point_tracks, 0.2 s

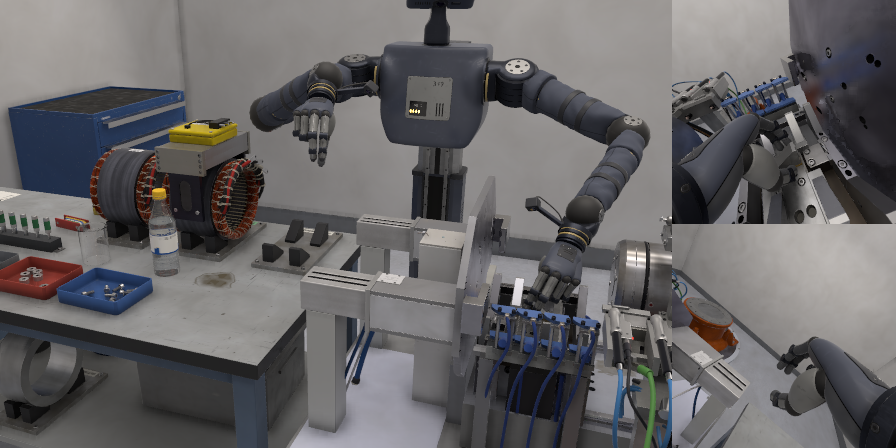R -32 -133 1239, -6 99 -10, -12 -11 -99, 33, tips 15 23 124, 24 70 126, 6 71 126, -10 41 66, -21 39 59. L 391 158 1245, -38 88 26, 32 -14 94, 31, tips 15 -24 124, 24 -69 125, 6 -70 125, -10 -40 63, -22 -40 57. Camera 668, 0 -93 -36
0: (322.7, 96.7, 1.251)
1: (320.7, 158.5, 1.265)
2: (316.8, 152.9, 1.213)
3: (0.015, 0.023, 0.124)
4: (0.024, 0.070, 0.126)
5: (0.006, 0.071, 0.126)
6: (-0.010, 0.041, 0.066)
7: (-0.021, 0.039, 0.059)
10: (560.4, 249.6, 1.214)
11: (531.8, 299.1, 1.269)
12: (531.2, 305.8, 1.222)
13: (0.015, -0.024, 0.124)
14: (0.024, -0.069, 0.125)
15: (0.006, -0.070, 0.125)
16: (-0.010, -0.040, 0.063)
17: (-0.022, -0.040, 0.057)

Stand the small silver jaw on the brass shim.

0: (322.7, 96.7, 1.251)
1: (320.7, 158.4, 1.266)
2: (316.8, 152.8, 1.214)
6: (-0.010, 0.041, 0.065)
7: (-0.022, 0.039, 0.059)
10: (561.6, 240.7, 1.207)
11: (532.8, 290.8, 1.263)
12: (532.2, 297.2, 1.215)
15: (0.006, -0.069, 0.125)
16: (-0.010, -0.040, 0.064)
17: (-0.022, -0.040, 0.058)
